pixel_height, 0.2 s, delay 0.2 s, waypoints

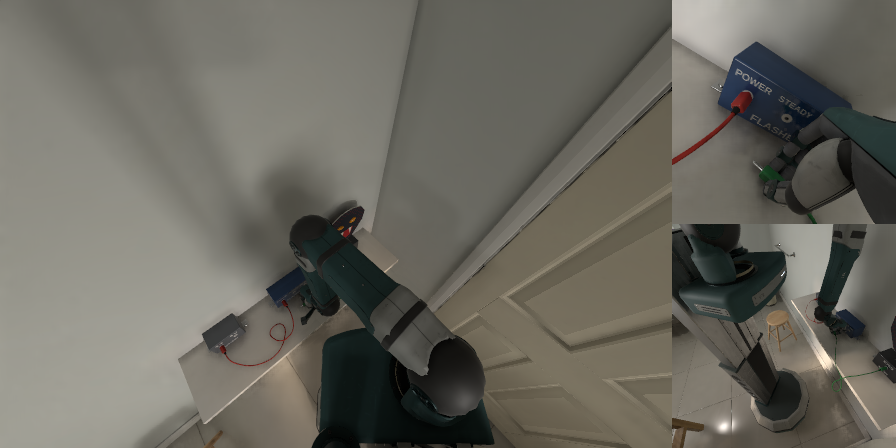R -121 1013 343, -13 99 -8, -50 0 86, 8, tips 15 34 124, 21 58 125, 4 56 125. Base. Camera 1029, 0 81 59, 100 0 0

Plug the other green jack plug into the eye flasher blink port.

R305300035500500500492t501513496i499491497m501496498 B500500500
